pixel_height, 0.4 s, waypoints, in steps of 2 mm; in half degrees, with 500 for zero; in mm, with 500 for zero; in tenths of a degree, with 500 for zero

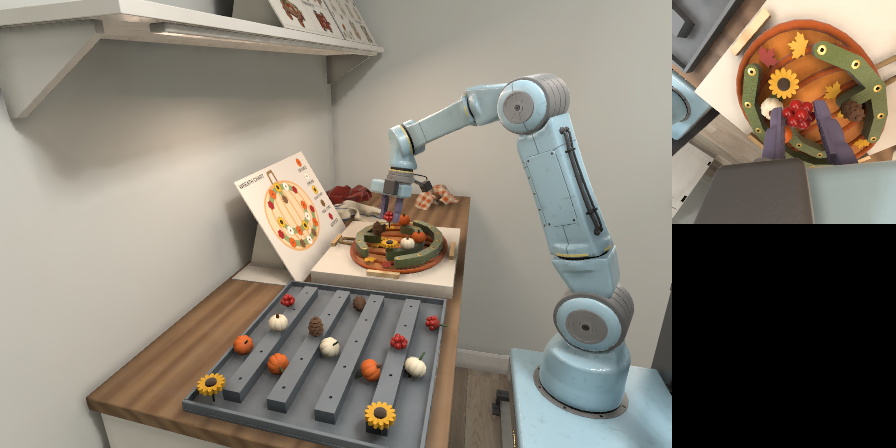R 136 350 1013, -16 97 -16, -69 0 72, 30. Base. Camera 1363, -1 34 94, 100 4 0

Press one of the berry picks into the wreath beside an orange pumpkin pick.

R386206495500521500470 B500500500
